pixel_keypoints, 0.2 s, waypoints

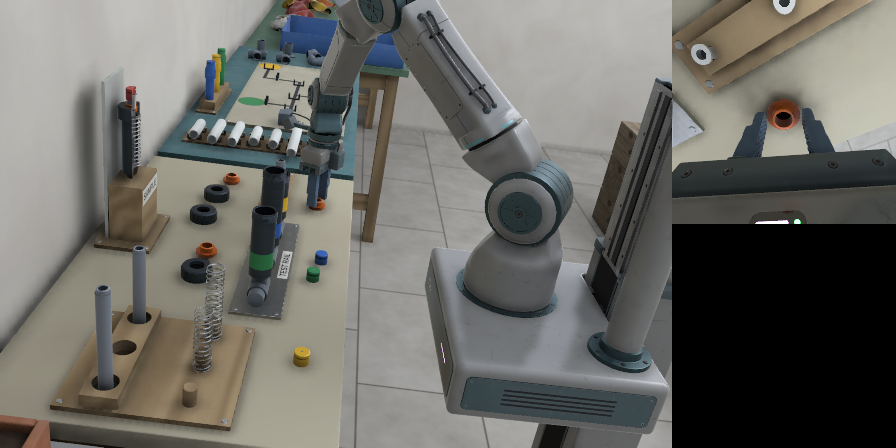R -40 -58 1523, -12 89 44, 43 -36 83, 40. Camera 1469, 12 -89 -44

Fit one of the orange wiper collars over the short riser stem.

R486382501
